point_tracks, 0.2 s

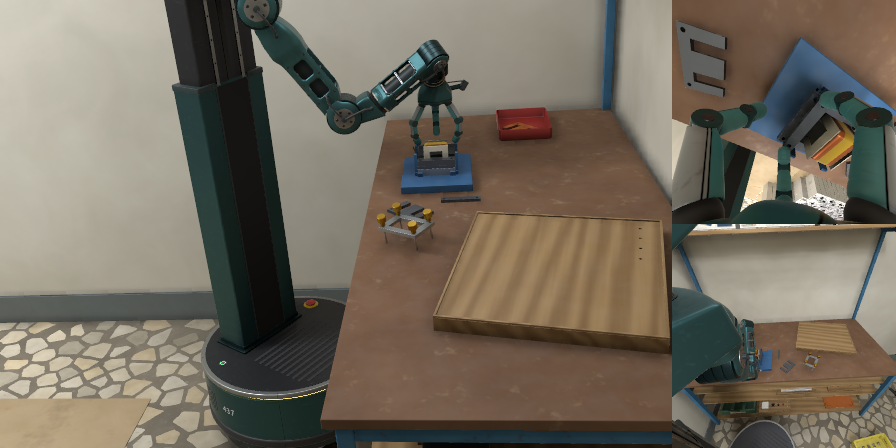R 271 -238 2082, 10 90 42, -10 43 -90, 79, tips 0 -32 150, 48 28 153, -49 28 153. Base. Camera 774, -10 -90 -42
0: (433.3, 91.3, 2.031)
1: (435.2, 128.6, 2.126)
2: (435.9, 140.8, 2.037)
3: (0.000, -0.032, 0.150)
4: (0.048, 0.028, 0.153)
5: (-0.049, 0.028, 0.153)
base: (0.000, 0.000, 0.000)

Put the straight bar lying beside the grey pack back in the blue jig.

0: (432.4, 91.3, 2.032)
1: (434.4, 129.6, 2.120)
2: (434.9, 139.8, 2.045)
4: (0.028, 0.017, 0.150)
5: (-0.030, 0.018, 0.150)
